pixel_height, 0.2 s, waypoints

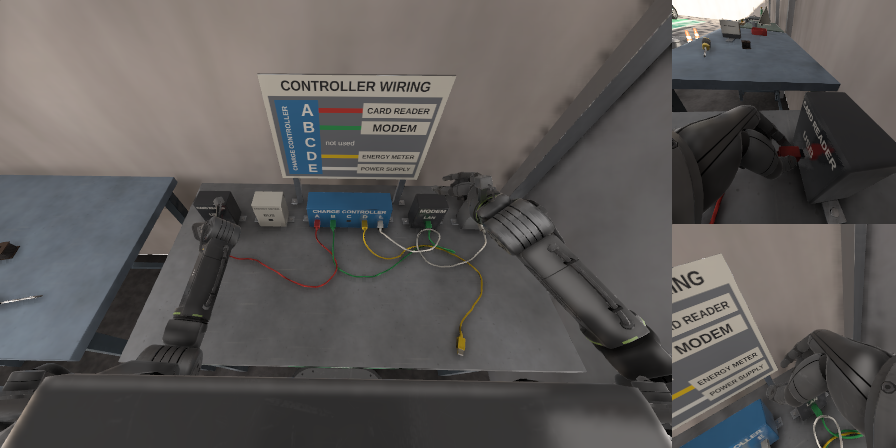R 244 399 393, -60 53 60, 70 0 71, 18, tips 13 18 105, 12 61 105, 5 36 62, -9 34 55, -18 32 50. L -380 615 432, -3 71 70, 98 -10 15, 4, tips 11 -27 104, 13 -50 106, 5 -38 53, -9 -36 47, -18 -35 43. Base. Camera 664, 0 82 57, 100 0 0

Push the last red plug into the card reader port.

R441182265500500500499t500500500i500500500m500500500r500500500l501500499 L214221050500500500496t506467484i508537478m500501501r500501500l500500500 B500500500
